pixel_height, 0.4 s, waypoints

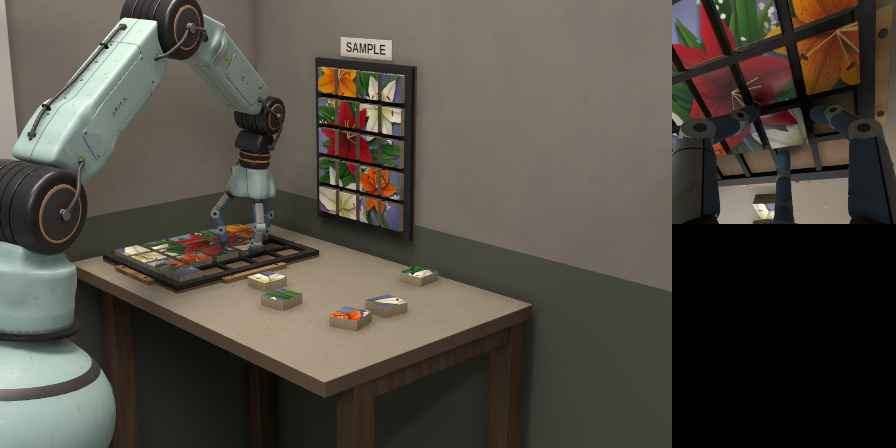R -180 510 1801, -14 99 0, 99 14 -8, 68, tips 0 -42 146, 36 21 147, -36 20 146. Base. Camera 542, 0 26 97, 100 1 0

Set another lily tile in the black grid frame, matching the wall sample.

R264222072502485498502i501501500m499501500 B500500500
